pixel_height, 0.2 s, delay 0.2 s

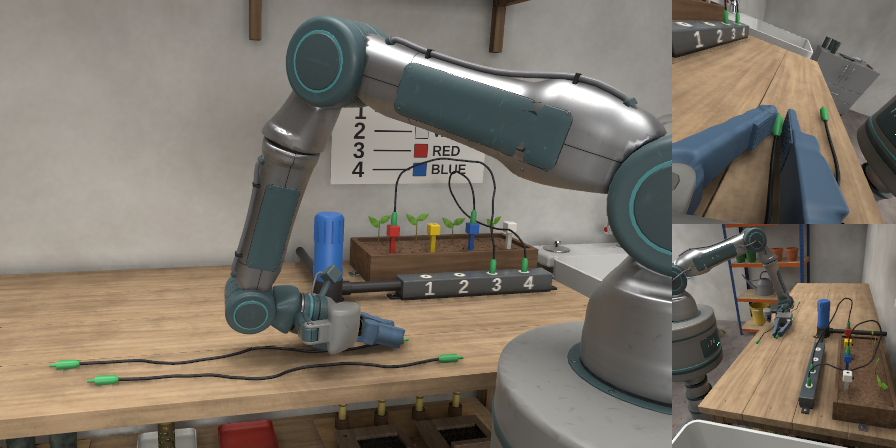R 107 386 902, 92 31 25, 28 -3 -96, 11. Base. Camera 405, 1 22 98, 100 -3 0

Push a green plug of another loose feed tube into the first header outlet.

R404315056497506512489 B500500500
